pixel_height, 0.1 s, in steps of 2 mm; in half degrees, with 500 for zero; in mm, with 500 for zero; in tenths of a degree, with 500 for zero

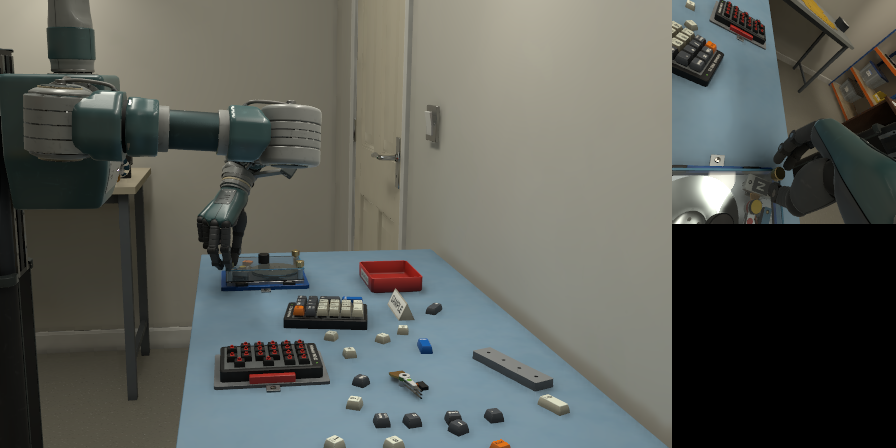R -199 342 1336, 0 100 -1, -34 -1 -94, 22, tips 15 28 125, 24 65 125, 6 65 125, -10 40 66, -22 40 59. Base. Camera 1246, 0 20 98, 100 -1 0

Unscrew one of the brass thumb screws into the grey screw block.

R229260452501552499499t500500500i500501500m500500500r500500499l501499501 B500500500
